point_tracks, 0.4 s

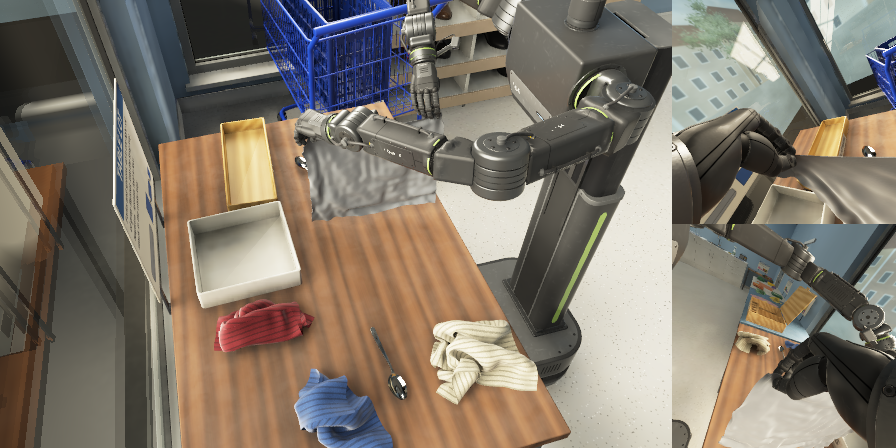R 235 -263 1304, 24 84 49, -19 53 -82, 0, tips 12 34 104, 18 45 105, 3 45 105, -10 40 103, -23 42 92. L -58 -202 1261, -21 33 92, 75 66 -7, 1, tips 12 -31 104, 18 -43 106, 4 -48 105, -10 -40 102, -24 -41 92. Base. Camera 1906, -3 -67 -74
0: (426.3, 62.4, 1.246)
1: (434.5, 110.5, 1.313)
2: (434.2, 113.6, 1.296)
3: (0.012, 0.034, 0.104)
4: (0.018, 0.045, 0.105)
5: (0.003, 0.045, 0.105)
6: (-0.010, 0.040, 0.103)
7: (-0.023, 0.042, 0.092)
10: (318.9, 107.6, 1.150)
11: (313.0, 137.9, 1.260)
12: (306.1, 132.0, 1.262)
13: (0.012, -0.031, 0.104)
14: (0.018, -0.043, 0.106)
15: (0.004, -0.048, 0.105)
16: (-0.010, -0.040, 0.102)
17: (-0.024, -0.041, 0.092)
base: (0.000, 0.000, 0.000)

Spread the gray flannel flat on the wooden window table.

3: (0.013, 0.035, 0.104)
4: (0.018, 0.044, 0.104)
10: (318.7, 107.6, 1.150)
11: (312.6, 137.8, 1.260)
12: (306.0, 132.1, 1.261)
13: (0.012, -0.032, 0.104)
14: (0.018, -0.041, 0.105)
